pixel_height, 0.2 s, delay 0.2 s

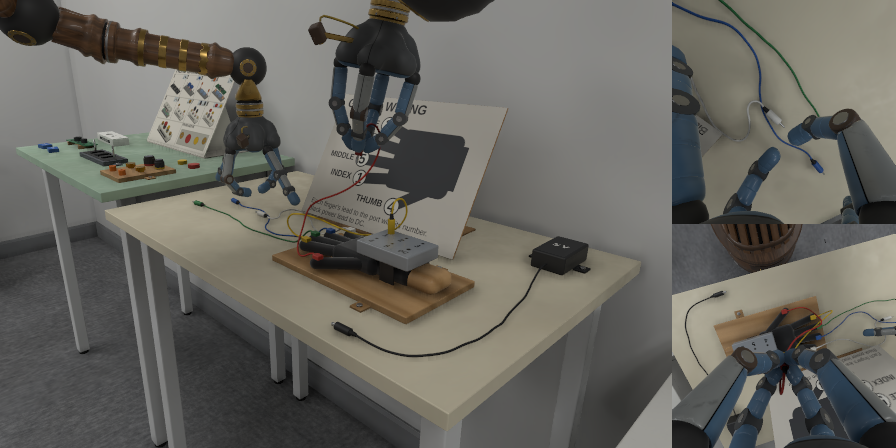R 39 142 815, -20 98 1, 29 5 96, 5, tips 0 -11 178, 12 0 179, 0 14 179, -13 0 178. L -189 324 1145, 0 100 0, -71 0 -70, 21, tips 0 20 162, 144 0 159, 0 -21 163, -145 0 158. Base. Camera 373, 0 33 94, 100 0 0

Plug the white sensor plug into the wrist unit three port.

R377174179501474481495t500519488i470500479m500471480r526500482 L254194048500500500499t500499500i502500498m500500500r500500500 B500500500
